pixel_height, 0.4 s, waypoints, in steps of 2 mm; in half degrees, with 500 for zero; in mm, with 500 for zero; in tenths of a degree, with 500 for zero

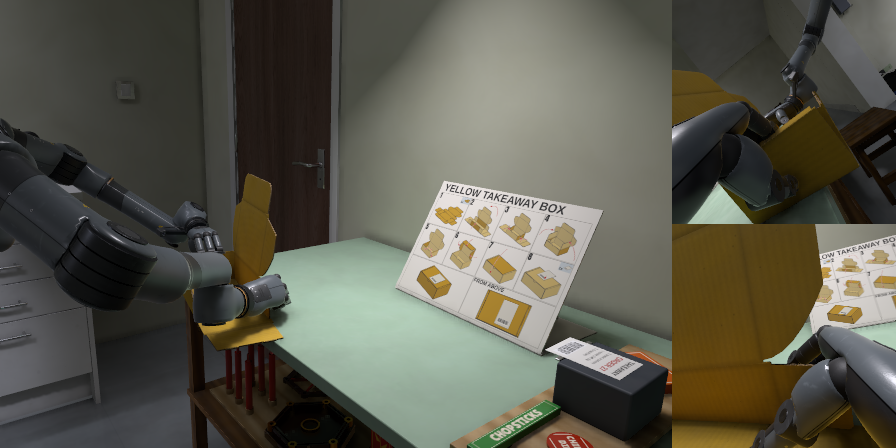R -147 429 1091, -8 54 84, 90 -32 29, 46, tips 21 -18 120, 23 41 115, 6 49 120, -13 53 120. L -325 419 1249, 29 80 -52, -40 60 70, 13, tips 15 -31 123, 25 -61 124, 6 -58 124, -14 -62 121. Base. Camera 1261, 0 23 97, 100 -2 0

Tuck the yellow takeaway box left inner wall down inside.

R267296414500500498485t494503501i500498498m500500500r500500500 L204273413497500499487t504483496i499510497m500503498r500502499 B500500500
